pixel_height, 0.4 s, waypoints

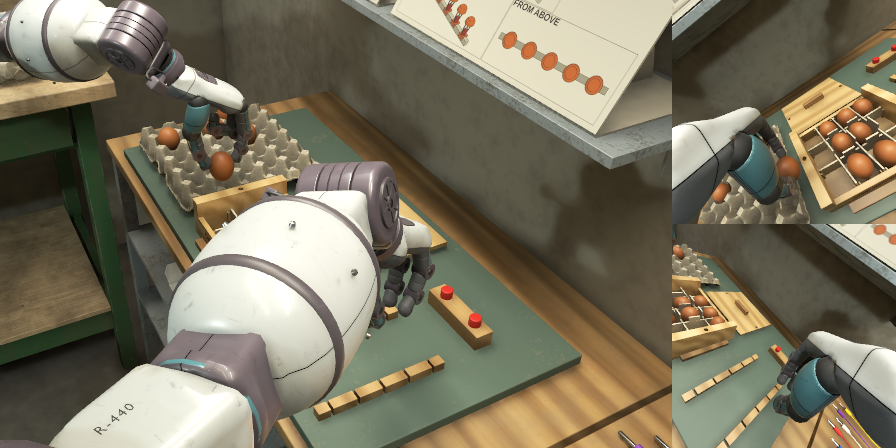R 77 627 702, 0 100 0, 62 0 78, 19, tips 21 38 153, 30 78 155, 6 77 155. L -182 655 1107, 0 100 -1, -88 -1 -48, 20, tips 22 -30 153, 22 -85 154, 9 -55 79. Base. Camera 801, 1 58 81, 100 -2 0

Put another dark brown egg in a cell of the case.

R386304174500500500501i500500500 L243200146500500500484t501491498i502509498m500501501 B500500500
